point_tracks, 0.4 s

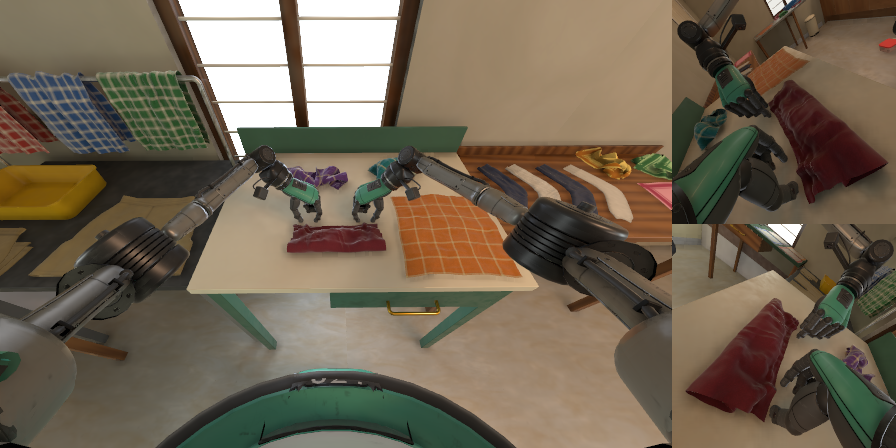R 91 -16 694, 1 68 73, -100 0 1, 17, tips 15 24 124, 15 69 126, 6 44 74, -10 40 66, -21 39 59. L -85 -16 689, 0 69 73, -100 0 0, 18, tips 15 -24 124, 15 -70 125, 6 -43 74, -10 -41 66, -21 -39 60. Base. Head 0 48. Camera 1392, 0 -64 -77
0: (368.4, 187.0, 0.606)
1: (370.4, 217.9, 0.693)
2: (358.4, 218.0, 0.694)
3: (0.015, 0.024, 0.124)
4: (0.015, 0.069, 0.126)
5: (0.006, 0.044, 0.074)
6: (-0.010, 0.040, 0.066)
7: (-0.021, 0.039, 0.059)
10: (303.4, 186.5, 0.602)
11: (301.3, 217.9, 0.689)
12: (313.5, 217.9, 0.689)
13: (0.015, -0.024, 0.124)
14: (0.015, -0.070, 0.125)
15: (0.006, -0.043, 0.074)
16: (-0.010, -0.041, 0.066)
17: (-0.021, -0.039, 0.060)
base: (0.000, 0.000, 0.000)
head: (0.001, 0.839)

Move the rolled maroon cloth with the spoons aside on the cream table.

0: (369.2, 178.1, 0.585)
1: (372.3, 212.4, 0.669)
2: (357.7, 211.9, 0.671)
3: (0.015, 0.019, 0.124)
4: (0.015, 0.075, 0.126)
10: (302.5, 178.0, 0.581)
11: (299.4, 212.5, 0.666)
12: (314.4, 211.8, 0.667)
13: (0.015, -0.019, 0.124)
14: (0.015, -0.075, 0.125)
15: (0.006, -0.044, 0.074)
